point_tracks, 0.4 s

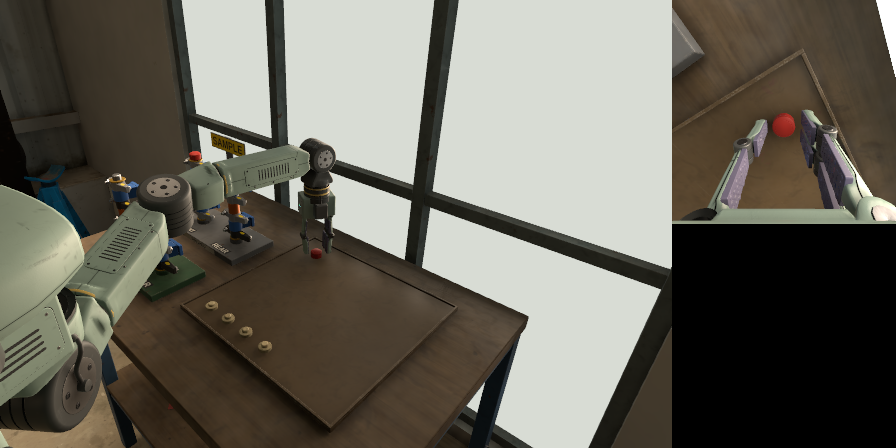R -51 55 1133, -3 88 47, 95 -12 28, 43. Base. Camera 1443, 2 -88 -47
0: (315.6, 202.5, 1.077)
1: (303.6, 245.7, 1.125)
2: (326.8, 242.4, 1.142)
base: (0.000, 0.000, 0.000)

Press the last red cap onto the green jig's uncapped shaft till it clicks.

0: (315.6, 207.1, 1.082)
1: (303.7, 249.9, 1.130)
2: (326.8, 246.5, 1.148)
